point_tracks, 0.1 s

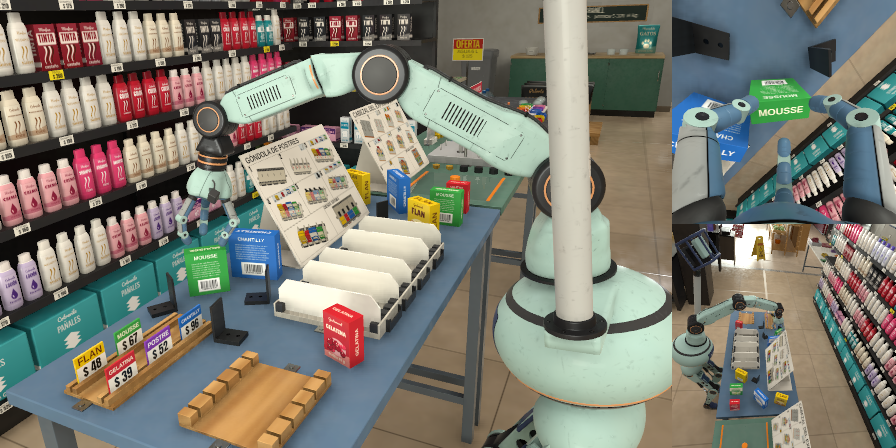R -280 25 1199, -17 94 30, -96 -22 18, 65, tips 0 -40 146, 35 20 147, -36 21 147. Base. Camera 565, -3 -94 -35
0: (209.4, 180.6, 1.163)
1: (222.2, 239.3, 1.191)
2: (185.6, 230.2, 1.206)
3: (0.000, -0.040, 0.146)
4: (0.035, 0.020, 0.147)
5: (-0.036, 0.021, 0.147)
base: (0.000, 0.000, 0.000)

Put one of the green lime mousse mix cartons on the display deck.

0: (209.1, 184.8, 1.163)
1: (221.8, 243.5, 1.190)
2: (185.4, 234.2, 1.206)
